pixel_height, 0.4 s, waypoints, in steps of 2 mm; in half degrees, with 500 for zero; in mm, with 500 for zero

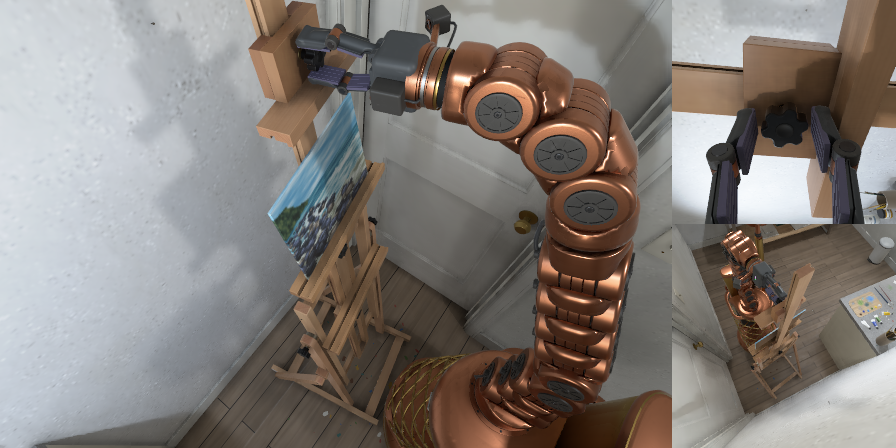R -32 307 410, -89 13 44, 17 98 7, 43. Camera 2033, -2 87 50, 100 3 0

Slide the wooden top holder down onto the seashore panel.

R312054864500499501501
